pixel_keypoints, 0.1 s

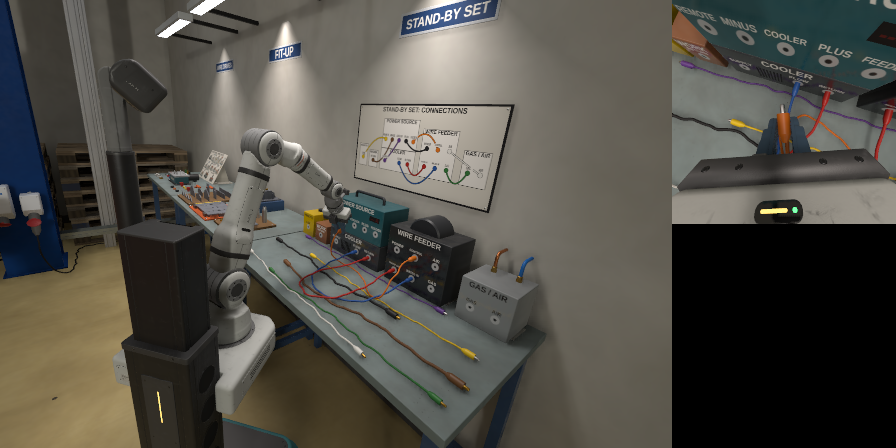R 20 25 1330, 16 71 68, 88 21 -43, 18. Base. Camera 616, 7 -95 -31

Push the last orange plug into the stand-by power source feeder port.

R507477484511509479515511482 B500500500
